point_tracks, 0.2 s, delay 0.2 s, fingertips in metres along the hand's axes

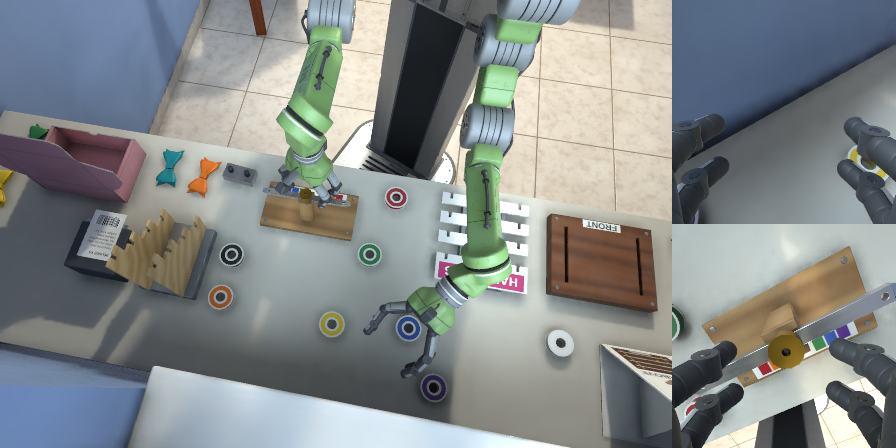R -56 -80 961, -1 37 93, -81 -55 21, 67, tips 18 -42 147, 18 41 147, -18 41 147, -18 -41 146. L 107 243 852, -66 71 26, -65 -71 27, 87, tips 18 52 147, 18 -52 147, -18 -51 147, -18 51 147. Base. Camera 1013, 1 -36 -93
0: (307.5, 159.4, 0.850)
1: (325.8, 197.3, 0.952)
2: (294.4, 176.2, 0.970)
3 thumb: (0.018, -0.042, 0.147)
4 index: (0.018, 0.041, 0.147)
5 middle: (-0.018, 0.041, 0.147)
6 ring: (-0.018, -0.041, 0.146)
10: (433.3, 306.5, 0.821)
11: (371.0, 325.6, 0.866)
12: (408.6, 368.5, 0.837)
13 thumb: (0.018, 0.052, 0.147)
14 index: (0.018, -0.052, 0.147)
15 middle: (-0.018, -0.051, 0.147)
16 ring: (-0.018, 0.051, 0.147)
base: (0.000, 0.000, 0.000)

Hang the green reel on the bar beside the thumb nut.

0: (313.5, 156.4, 0.802)
1: (338.7, 200.0, 0.898)
2: (294.4, 178.7, 0.921)
3 thumb: (0.019, -0.052, 0.147)
4 index: (0.018, 0.051, 0.147)
5 middle: (-0.018, 0.052, 0.147)
6 ring: (-0.018, -0.051, 0.147)
10: (433.4, 306.5, 0.821)
11: (371.0, 325.5, 0.866)
12: (408.6, 368.5, 0.837)
13 thumb: (0.018, 0.051, 0.146)
15 middle: (-0.018, -0.052, 0.147)
16 ring: (-0.018, 0.052, 0.147)
